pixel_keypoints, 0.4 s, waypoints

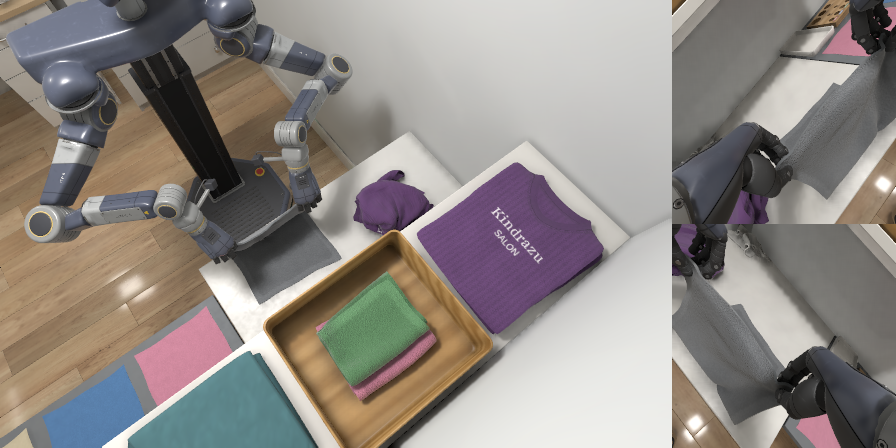R -312 67 1171, -7 32 95, 81 57 -14, 0, tips 16 44 122, 22 56 126, 4 55 124, -13 50 122, -28 52 109. L -104 -65 1225, -3 29 96, -30 -91 27, 0, tips 15 -42 122, 21 -58 125, 4 -57 124, -13 -53 121, -28 -55 109. Base. Camera 1286, 0 -37 -93

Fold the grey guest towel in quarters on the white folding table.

R394540513397548512403555513t501514494i498487495m500496498r500501500l500500500 L473472509472483509475492511t502487494i499509497m500503499r500500500l500500500 B501500500
